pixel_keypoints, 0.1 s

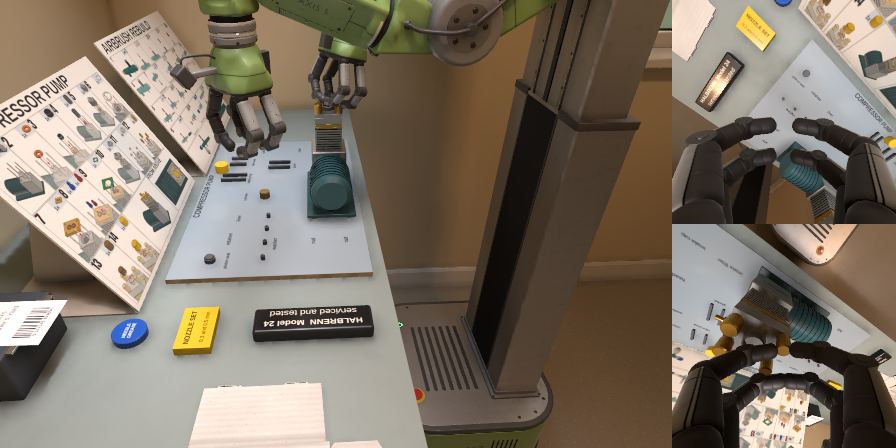R -10 -226 858, -22 89 39, 60 44 -67, 10, tips 18 -13 130, 18 13 130, -18 5 129, -18 -6 129. L -130 -107 649, 0 84 55, -69 -40 61, 15, tips 19 15 131, 18 -16 131, -18 -15 130, -18 15 130. Base. Camera 1278, 0 -84 -55

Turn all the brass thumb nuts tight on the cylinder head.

R508228497491321501495326507t501518488i500472479m500475479r500525479 L401265500t500500500i500500500m500501500r500500500
